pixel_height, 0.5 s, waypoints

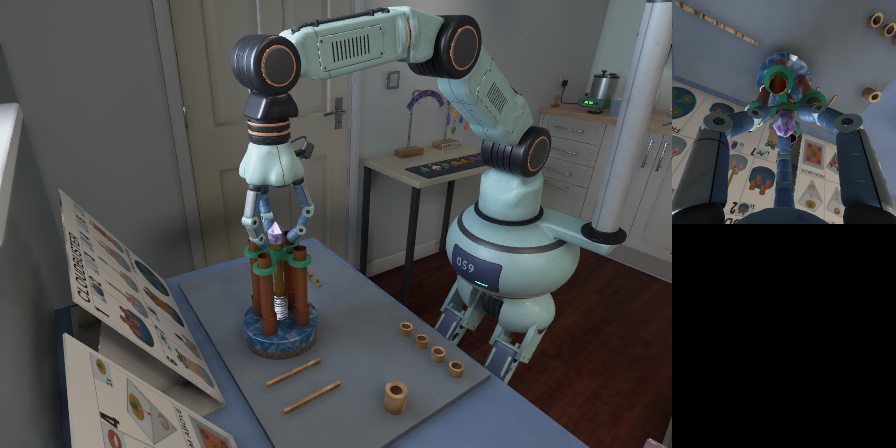R -93 293 584, 0 100 0, 48 0 -88, 36, tips 0 -26 147, 22 13 146, -23 13 146. Base. Camera 509, 1 43 90, 100 -1 0

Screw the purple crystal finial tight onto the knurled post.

R274232216500400501486t500510500i494496500m506497500
